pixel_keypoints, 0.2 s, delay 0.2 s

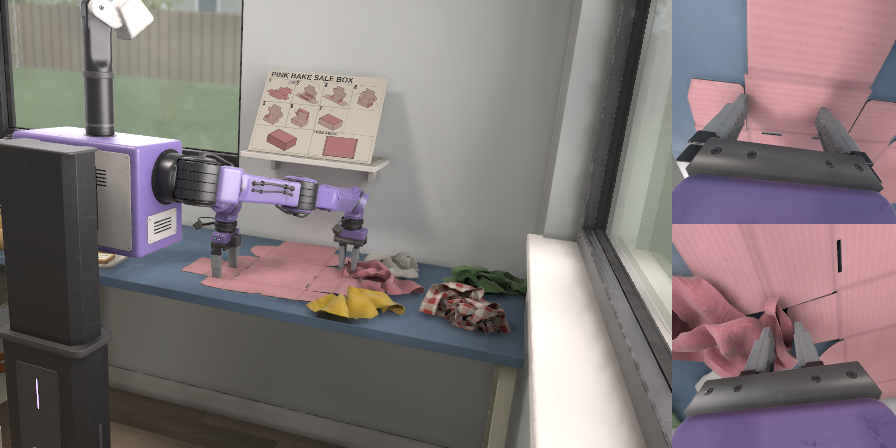R 37 128 1845, -9 96 26, -93 -17 31, 30. L -343 138 1806, -6 97 25, 31 -22 93, 94. Base. Camera 629, 7 -96 -25

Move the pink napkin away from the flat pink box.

R519493481532547491504541494 L390515502398562502379578502 B500500500
